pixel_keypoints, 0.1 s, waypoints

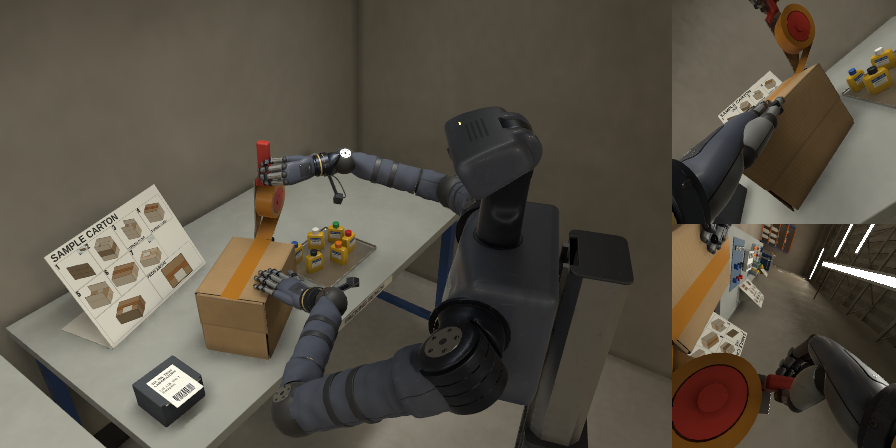R -193 -123 1532, -92 5 40, -37 25 -89, 17, tips 8 22 124, 20 51 122, 4 56 124, -12 60 123, -26 63 110. L -125 209 1448, -30 58 76, 64 72 -29, 30, tips 56 -104 74, 26 -143 97, 4 -153 102, -18 -145 97, -40 -122 86. Base. Camera 1088, -2 -84 -54

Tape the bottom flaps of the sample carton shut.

R468427499430432494427433503t518546480i500499500m500493497r500492497l495491498 L462588504456632503447617501t500500500i500506507m501505506r501504505l500501501 B500500501
